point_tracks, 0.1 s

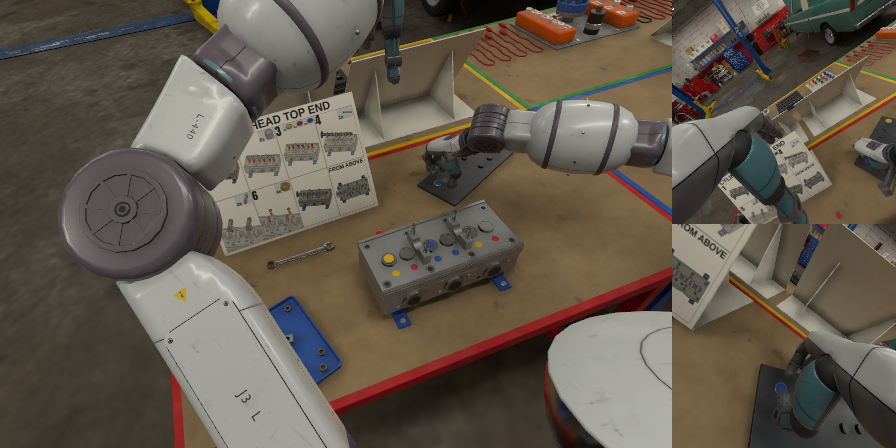R 286 -122 1075, 10 67 73, -42 -64 64, 12, tips 24 35 133, 26 81 135, 9 54 93. L 72 -298 692, 9 67 73, 32 68 -66, 119, tips 22 14 152, 30 -130 154, 6 -130 154. Base. Camera 752, -9 -67 -73
0: (443.1, 143.0, 0.987)
1: (442.2, 182.2, 1.064)
2: (435.1, 175.6, 1.085)
3: (0.024, 0.035, 0.133)
4: (0.026, 0.081, 0.135)
5: (0.009, 0.054, 0.093)
10: (374.5, -21.1, 0.604)
11: (392.0, 71.8, 0.646)
12: (361.2, 41.0, 0.738)
13: (0.022, 0.014, 0.152)
14: (0.030, -0.130, 0.154)
15: (0.006, -0.130, 0.154)
base: (0.000, 0.000, 0.000)

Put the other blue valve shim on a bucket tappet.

0: (442.9, 144.7, 0.991)
1: (442.0, 183.6, 1.068)
2: (434.9, 176.9, 1.089)
4: (0.026, 0.082, 0.135)
